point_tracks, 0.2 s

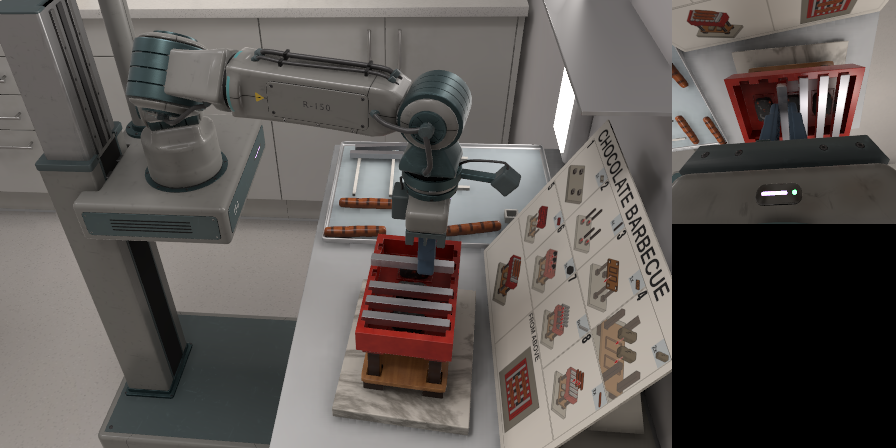R 119 48 851, 5 77 64, -20 64 -75, 11. Base. Camera 1637, -5 -77 -63
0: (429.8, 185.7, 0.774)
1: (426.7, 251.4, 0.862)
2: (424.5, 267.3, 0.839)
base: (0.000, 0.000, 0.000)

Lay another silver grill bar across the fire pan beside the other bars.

0: (429.9, 188.7, 0.774)
1: (426.8, 257.0, 0.858)
2: (425.3, 267.4, 0.843)
